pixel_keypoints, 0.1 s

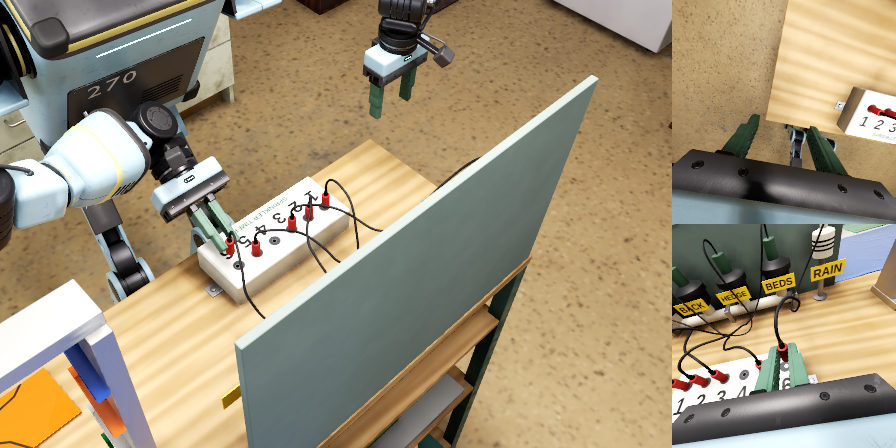R -170 25 1113, 58 81 -1, -73 51 -46, 13. L 96 -216 1270, -4 65 76, -72 50 -48, 66. Camera 981, 4 -65 -76

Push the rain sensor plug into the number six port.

R351433510400520503390529508 L561231500
